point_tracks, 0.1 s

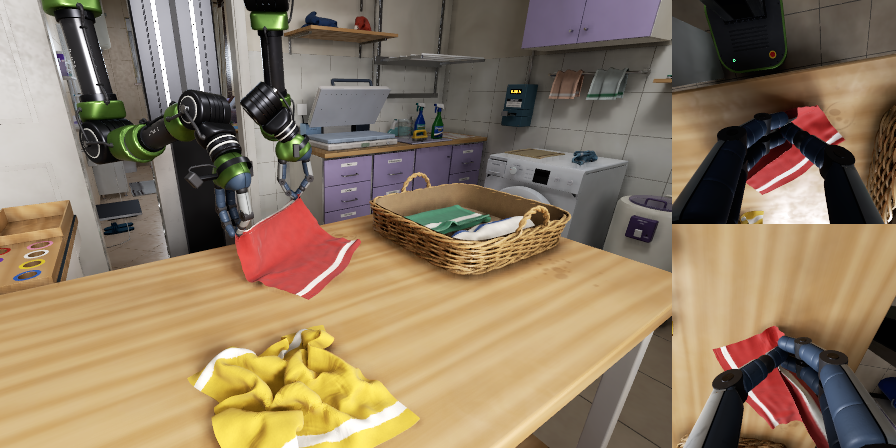R -201 9 705, 0 93 36, -74 -25 62, 0, tips 0 -5 144, 12 2 147, -12 2 146. L -107 -82 914, 0 93 37, 96 -11 27, 0, tips 0 5 145, 12 -4 147, -12 -4 146. Base. Camera 1263, 0 -93 -36
0: (230.0, 169.3, 0.662)
1: (239.1, 228.8, 0.699)
2: (233.6, 226.3, 0.712)
3: (0.000, -0.005, 0.144)
4: (0.012, 0.002, 0.147)
5: (-0.012, 0.002, 0.146)
10: (292.4, 146.0, 0.870)
11: (298.2, 191.7, 0.917)
12: (290.8, 192.3, 0.912)
13: (0.000, 0.005, 0.145)
14: (0.012, -0.004, 0.147)
15: (-0.012, -0.004, 0.146)
base: (0.000, 0.000, 0.000)

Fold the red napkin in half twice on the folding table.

0: (241.1, 171.7, 0.654)
1: (249.8, 231.8, 0.691)
2: (243.9, 229.2, 0.704)
3: (0.000, 0.022, 0.127)
4: (0.012, -0.021, 0.133)
5: (-0.012, -0.020, 0.133)
10: (301.7, 147.3, 0.861)
11: (307.2, 193.3, 0.908)
12: (299.5, 194.1, 0.902)
13: (0.000, -0.024, 0.126)
14: (0.012, 0.019, 0.133)
15: (-0.012, 0.018, 0.133)
